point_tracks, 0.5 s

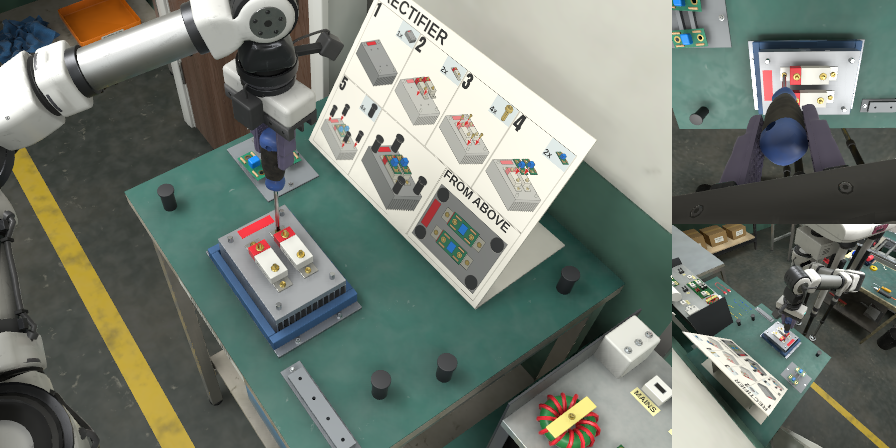R -80 -95 907, -2 60 80, 73 56 -40, 33. Base. Camera 906, 0 -60 -80
0: (267.4, 77.9, 0.811)
1: (258.8, 138.7, 0.918)
2: (287.3, 160.0, 0.896)
base: (0.000, 0.000, 0.000)

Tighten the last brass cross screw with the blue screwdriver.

0: (268.0, 82.4, 0.809)
1: (281.6, 142.0, 0.918)
2: (266.7, 165.4, 0.893)
